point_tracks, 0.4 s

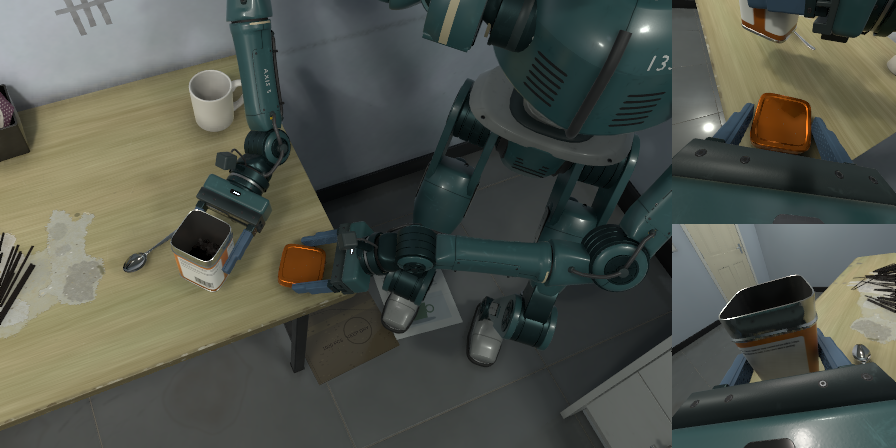R -208 49 1055, -45 86 -26, -89 -41 17, 73. L -53 69 1141, -86 15 49, 15 -85 51, 81. Camera 1054, 7 -50 -86
0: (241.2, 190.0, 1.086)
1: (230.3, 266.0, 1.047)
2: (179.8, 241.2, 1.063)
10: (365.5, 254.7, 1.082)
11: (309.1, 238.1, 1.166)
12: (299.2, 289.5, 1.116)

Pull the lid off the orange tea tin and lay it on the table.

0: (241.3, 189.8, 1.086)
1: (227.8, 264.5, 1.048)
2: (182.5, 242.3, 1.062)
10: (365.7, 255.3, 1.083)
11: (308.8, 241.2, 1.165)
12: (300.0, 287.4, 1.119)
